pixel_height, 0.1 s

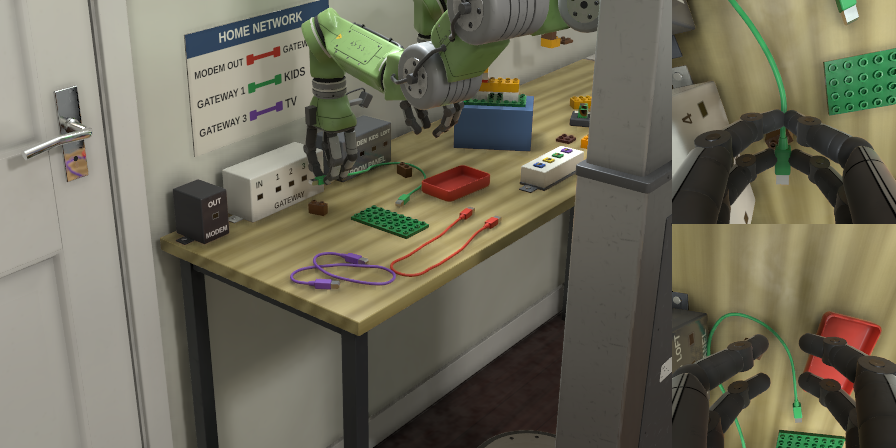R 171 654 1879, 0 100 0, 85 -1 -53, 24, tips 18 -20 147, 18 20 147, -18 20 147, -18 -20 146. L -21 684 1716, 1 100 1, 58 0 -81, 0, tips 18 6 147, 18 -6 147, -18 -12 146, -18 11 146. Base. Camera 756, -1 42 91, 100 2 0

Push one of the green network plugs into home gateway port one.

R431125102500500500501i500500500m500501500r500499500 L327172076499505501500t500464473i500547460m500545465r500455465 B500500500
